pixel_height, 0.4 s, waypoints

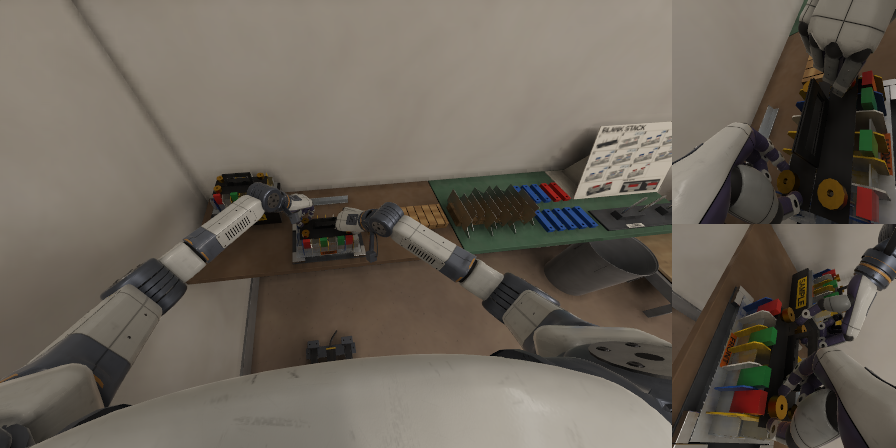R 42 641 455, 8 90 43, -97 -2 23, 15, tips 14 26 124, 16 67 126, 7 44 68, -10 40 60, -22 40 54. L -112 642 495, 1 100 1, -69 1 -72, 13, tips 16 -27 124, 15 -67 125, 7 -44 67, -10 -40 60, -22 -40 54. Base. Head -7 53. Camera 745, 0 80 60, 100 0 0

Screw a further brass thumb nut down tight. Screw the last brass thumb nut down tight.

R348228103499425499503t501498500i500503500m500500504r500500503l501499503 L304219103502424500499t500500500i500501500m500500500r500500499l500500500 B500500500
